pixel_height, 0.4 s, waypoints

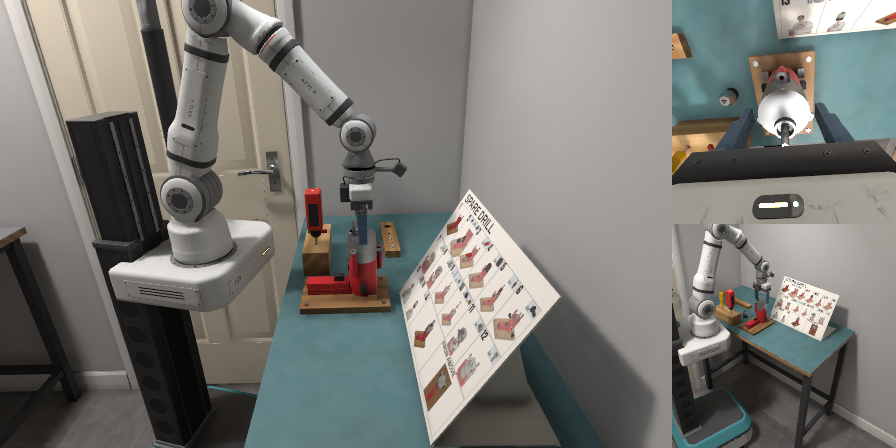R 39 388 853, 1 100 0, -2 0 -100, 76. Camera 564, -2 39 92, 100 5 0

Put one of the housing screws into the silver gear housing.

R362208225500490501500
